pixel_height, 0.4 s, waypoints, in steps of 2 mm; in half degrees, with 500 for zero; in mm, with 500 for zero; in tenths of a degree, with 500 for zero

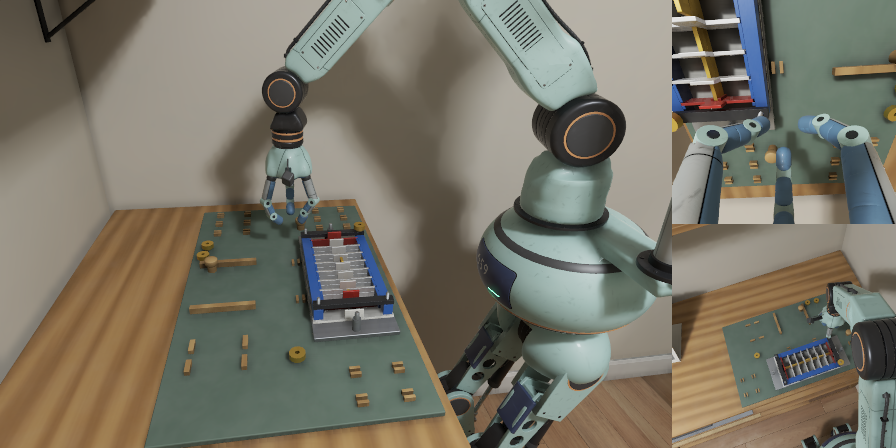R -86 404 807, 0 100 0, -91 0 42, 36, tips 0 -26 147, 23 13 147, -23 13 147. Base. Camera 1353, 1 47 88, 100 -2 0

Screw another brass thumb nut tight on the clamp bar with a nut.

R245215475499406501499t500500500i500500500m500500500
